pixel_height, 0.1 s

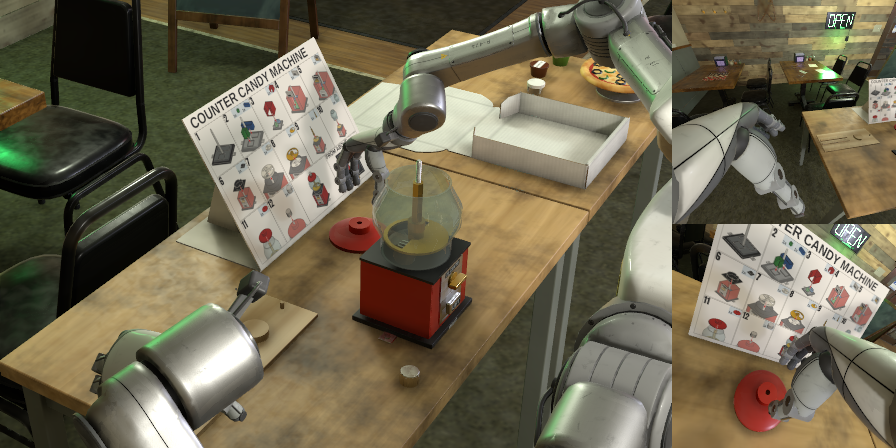R 40 994 1664, -8 99 -7, -68 0 73, 59, tips 13 14 134, 24 88 135, 7 89 135, -12 89 131. L -154 699 798, 22 84 50, 91 0 -40, 104, tips 9 10 133, 25 -112 135, 6 -113 135, -11 -113 131. Base. Camera 1092, 0 54 84, 100 0 0

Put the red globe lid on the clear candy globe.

R359192097500500500499t500500500i500500500m500500500r500501500 L182386392t500500500m500500500 B500500500
